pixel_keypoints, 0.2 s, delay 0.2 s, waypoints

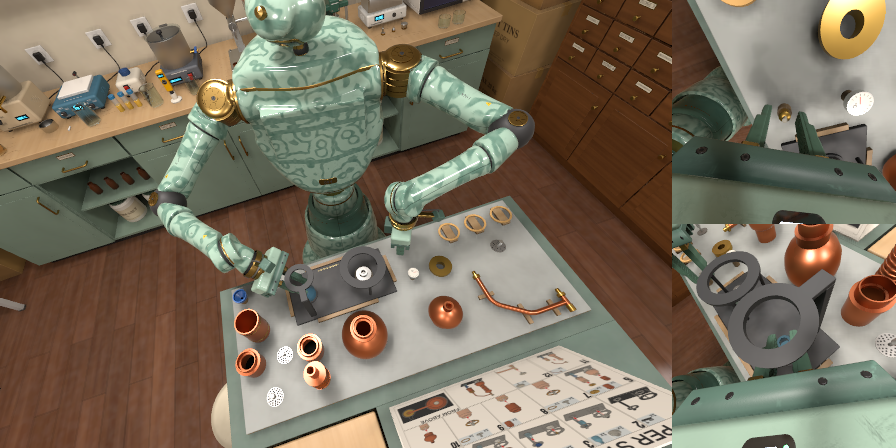R -84 162 779, 81 46 38, -23 83 -51, 18. L 185 59 854, 14 56 82, -23 82 -52, 34. Base. Camera 804, -13 -55 -83

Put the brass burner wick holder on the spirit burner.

R425565501471573512463612489 L566494500564536508564523492 B500500499
